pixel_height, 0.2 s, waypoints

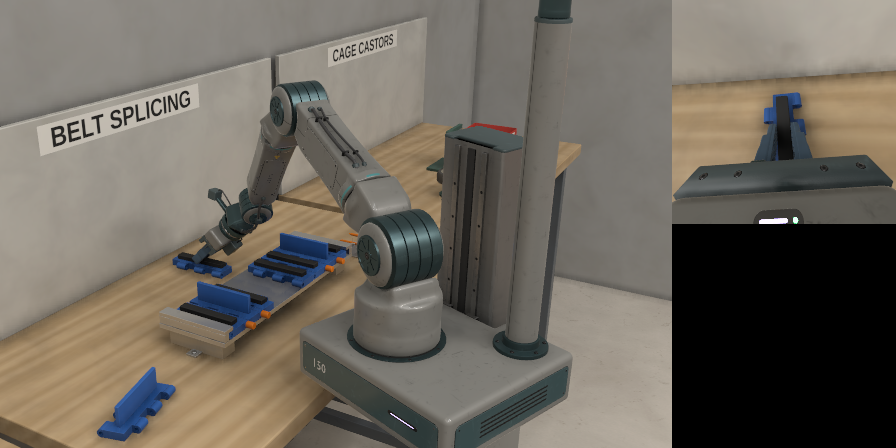R -318 769 1749, -63 70 33, 46 0 89, 19. Base. Camera 802, 0 36 93, 100 0 0

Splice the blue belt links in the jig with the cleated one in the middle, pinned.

R201253038500500500481 B500500500
